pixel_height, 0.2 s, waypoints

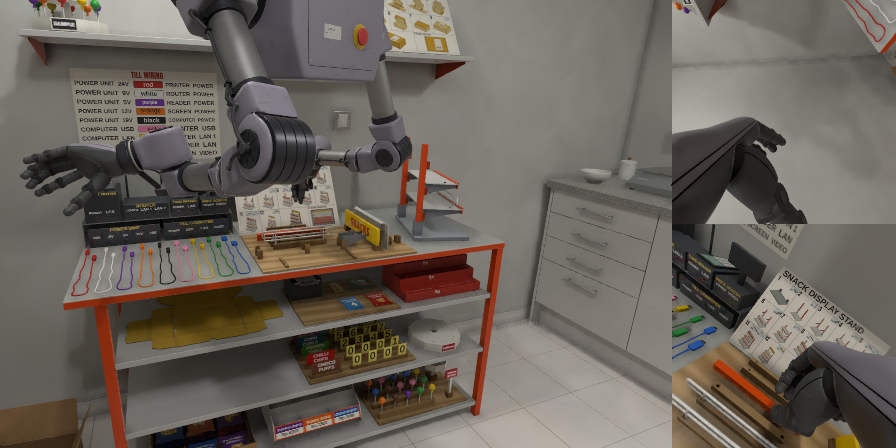R -125 382 1540, -5 100 -2, -45 -1 89, 14, tips 15 33 124, 22 62 125, 5 62 125, -11 40 66, -27 38 60. L -508 201 775, -57 51 -64, 81 21 -55, 96, tips 15 12 123, 26 -105 124, 5 -106 125, -16 -106 122, -40 -102 103. Base. Camera 555, 1 29 96, 100 -2 0

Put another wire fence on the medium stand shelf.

R297210133500517497500t500500500i500500500m500500500r500500501l500500501 L052197354500500500500 B500500500
